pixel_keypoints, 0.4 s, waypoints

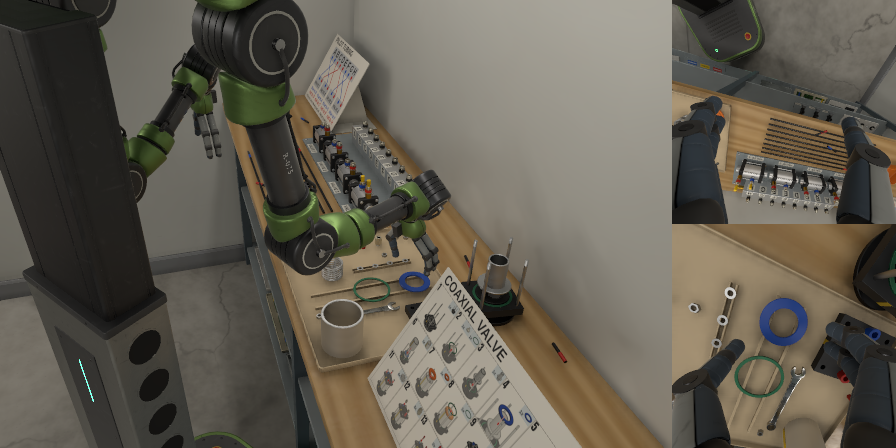R 186 87 1385, 17 80 58, 70 32 -64, 89, tips 0 -54 146, 12 53 147, -12 53 147. L -344 -219 1495, 0 83 55, -46 -49 74, 126, tips 0 75 145, 12 -74 147, -12 -74 147. Base. Camera 1780, 1 -83 -55

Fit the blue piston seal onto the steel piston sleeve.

R583494508565537510593575501t500500500i500500501m500500500 L364310500 B500500500
